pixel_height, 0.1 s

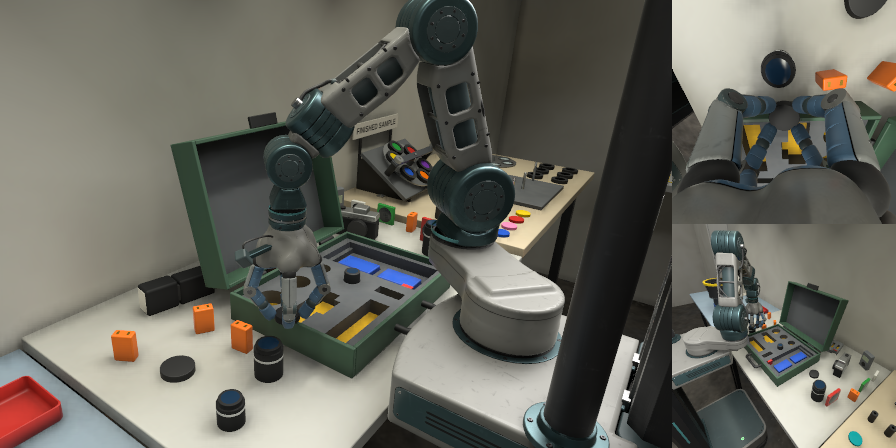R -65 467 746, 0 100 1, -14 -1 99, 37, tips 0 -28 156, 28 0 157, 0 28 157, -28 0 157. Base. Camera 563, 1 38 93, 100 -4 0

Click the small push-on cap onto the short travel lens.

R269325096499499500486t500511496i483500493m500484493r517500493 B500500500
